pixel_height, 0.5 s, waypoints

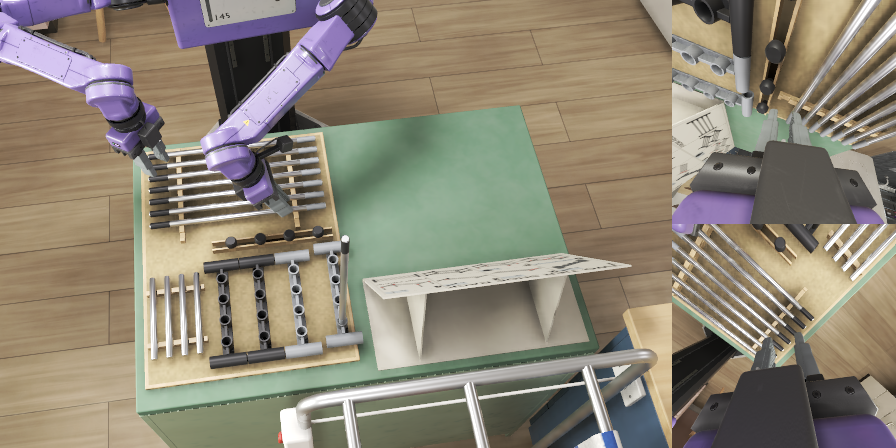R -343 1182 770, 17 98 -10, -50 0 -87, 30. L -99 1271 728, 44 90 -3, -26 16 95, 19. Base. Camera 1357, 1 88 47, 100 -1 0

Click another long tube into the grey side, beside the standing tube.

R154162175 L278200065515514495500 B500500500
